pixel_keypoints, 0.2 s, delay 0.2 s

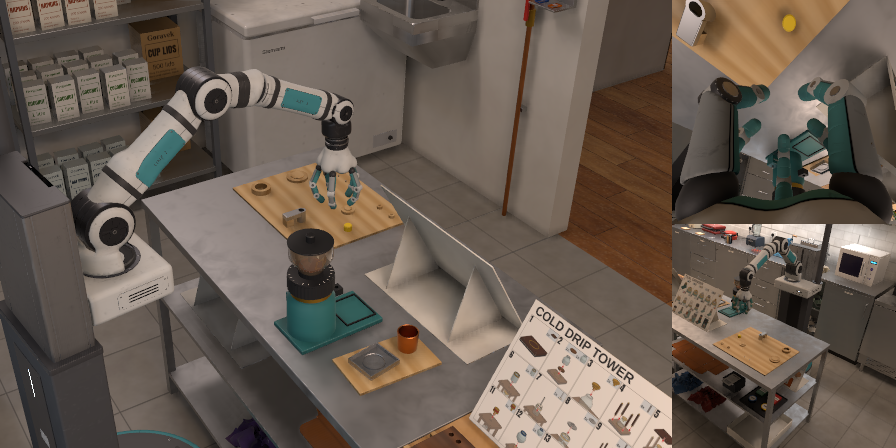R 2 -73 2320, 0 87 50, 40 45 -80, 64, tips 0 -40 147, 38 -13 147, 24 32 147, -24 32 147, -38 -12 147. Base. Camera 2146, 1 -84 -54

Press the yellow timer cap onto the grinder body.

R505408549498455548513475548t500500500i500500500m500500500r500500500l500500500 B500500500
